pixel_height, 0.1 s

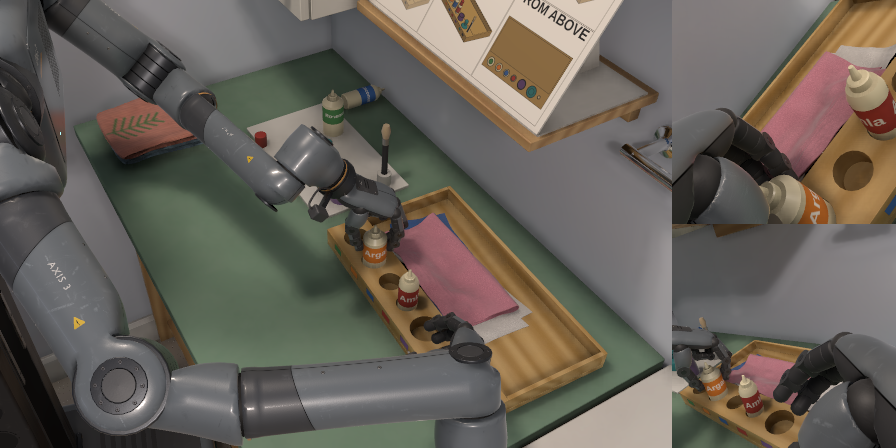R 104 814 619, -50 64 59, 71 -8 70, 50, tips 16 14 124, 27 80 124, 6 80 125, -16 80 121. L 59 910 912, 1 100 4, -99 2 -14, 32, tips 17 -21 124, 26 -70 125, 6 -69 125, -14 -43 56. Camera 991, -1 69 72, 100 1 0

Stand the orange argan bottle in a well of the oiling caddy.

R419346178500500500501t500500500i500500500m500500500r500500500 L374242076500500500485t502483496i499510498m500507498r500500500
